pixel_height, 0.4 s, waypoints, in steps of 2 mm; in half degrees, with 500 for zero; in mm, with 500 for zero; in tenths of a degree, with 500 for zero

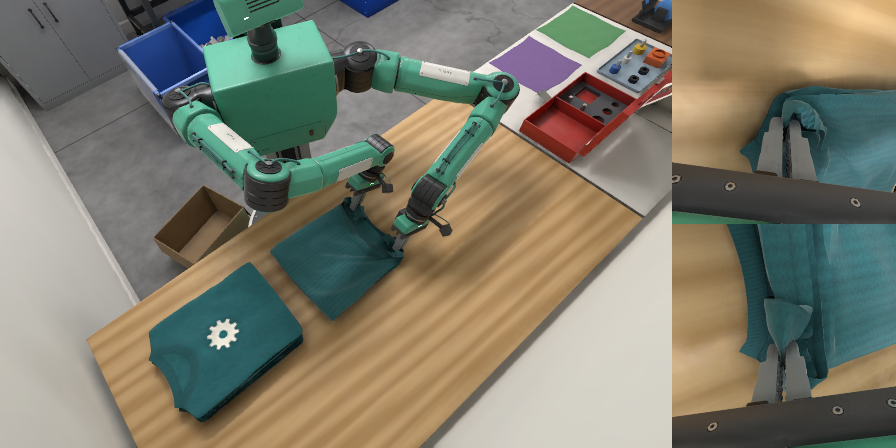R -10 1046 690, -34 90 -28, -69 -44 -57, 4. L 113 1047 542, -34 90 -28, -70 -44 -56, 4. Base. Camera 1900, -6 86 51, 100 7 0

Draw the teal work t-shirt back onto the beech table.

R344201452499500501502 L392242456500500501502 B500500500
